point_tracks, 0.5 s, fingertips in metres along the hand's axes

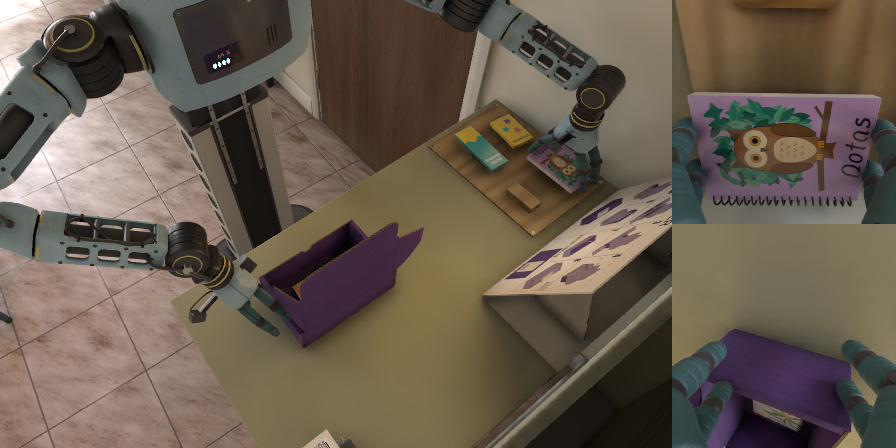R -133 159 962, 46 54 71, -61 -39 69, 88, tips 19 -52 131, 19 52 131, -19 53 131, -19 -52 131. L 507 -134 1146, 4 55 83, -59 -66 46, 112, tips 19 72 128, 19 -72 128, -19 -72 128, -19 72 128. Base. Camera 938, -5 -55 -83
0: (224.9, 278.0, 0.877)
1: (279.3, 322.4, 0.924)
2: (249.9, 293.5, 0.999)
3 thumb: (0.019, -0.052, 0.131)
4 index: (0.019, 0.052, 0.131)
5 middle: (-0.019, 0.053, 0.131)
6 ring: (-0.019, -0.052, 0.131)
10: (580.5, 125.4, 1.046)
11: (538.4, 146.1, 1.176)
12: (585.4, 181.6, 1.115)
13 thumb: (0.019, 0.072, 0.128)
14 index: (0.019, -0.072, 0.128)
15 middle: (-0.019, -0.072, 0.128)
16 ring: (-0.019, 0.072, 0.128)
base: (0.000, 0.000, 0.000)

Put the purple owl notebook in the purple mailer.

0: (226.9, 280.1, 0.881)
1: (279.6, 323.8, 0.934)
2: (249.3, 294.1, 1.005)
5 middle: (-0.019, 0.052, 0.130)
6 ring: (-0.019, -0.028, 0.131)
10: (555.9, 111.8, 0.969)
11: (519.5, 132.9, 1.103)
12: (557.8, 176.0, 1.035)
13 thumb: (0.019, 0.065, 0.130)
14 index: (0.019, -0.060, 0.132)
15 middle: (-0.019, -0.061, 0.131)
16 ring: (-0.019, 0.059, 0.133)
